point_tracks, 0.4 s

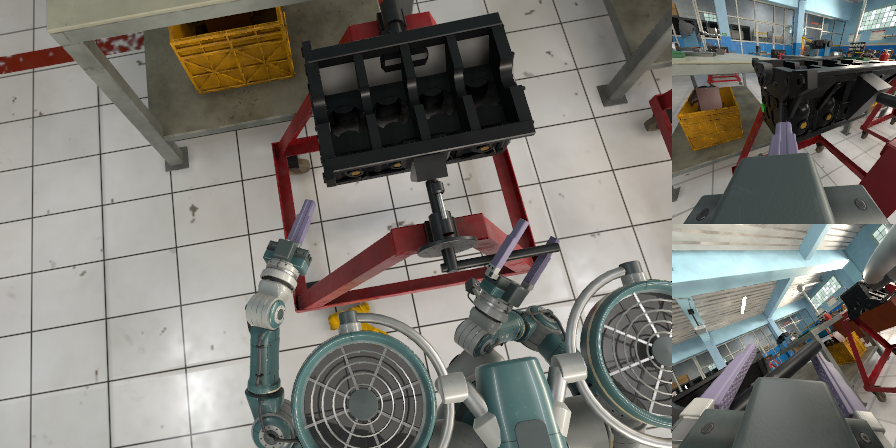R 373 20 972, 48 -87 -14, 80 37 46, 80. L -54 -35 1049, 32 -85 42, 94 23 -26, 0. Camera 1690, -6 -29 -96
0: (502.1, 288.7, 0.989)
1: (518.9, 224.0, 0.949)
2: (552.6, 243.4, 0.995)
10: (286.3, 258.3, 0.999)
11: (312.6, 206.8, 1.046)
12: (303.3, 204.6, 1.051)

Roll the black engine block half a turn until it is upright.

0: (507.0, 284.0, 0.976)
1: (515.2, 219.4, 0.927)
2: (562.9, 237.4, 0.946)
10: (287.3, 257.2, 0.999)
11: (313.6, 205.8, 1.047)
12: (304.4, 203.6, 1.052)
